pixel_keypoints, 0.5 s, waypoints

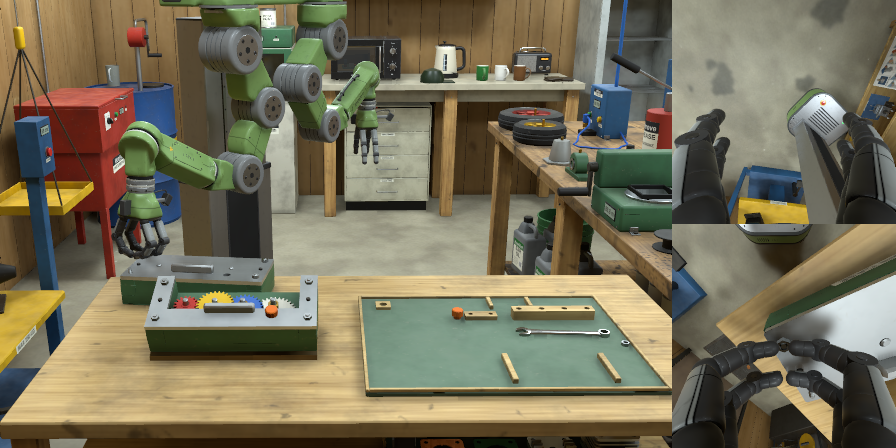R -430 75 1610, -6 98 21, 86 16 -48, 9, tips 18 -12 130, 18 13 130, -18 9 130, -18 -9 129. L 96 -223 2371, 0 95 31, 16 31 -94, 126, tips 18 74 147, 18 -74 147, -18 -74 147, -18 74 147. Base. Camera 1498, 0 -95 -31

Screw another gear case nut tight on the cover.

R304470502304544512300549508t500501499i500497499m500500500r500501500 L529341500533403500524389500 B500500500
